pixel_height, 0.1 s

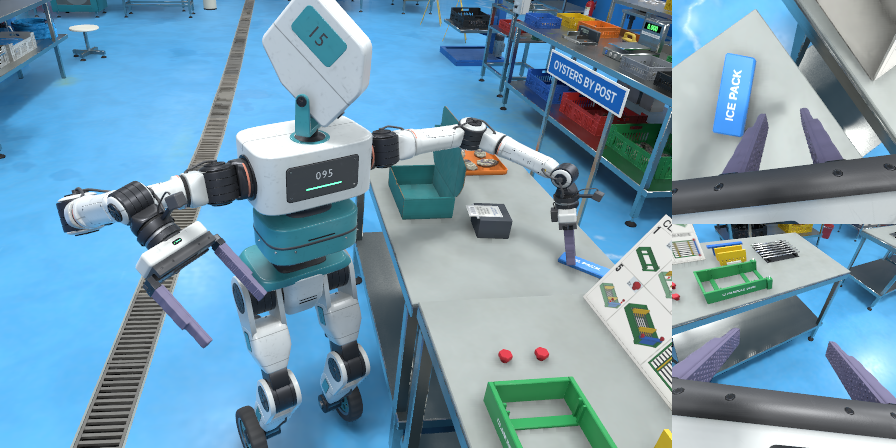R -161 594 671, 70 58 -43, -52 0 -85, 128. L 727 891 1290, 24 95 -18, -38 -8 -92, 48. Base. Camera 972, 1 52 85, 100 -2 0

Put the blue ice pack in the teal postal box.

R232313379 L574250088498510494534 B500500500
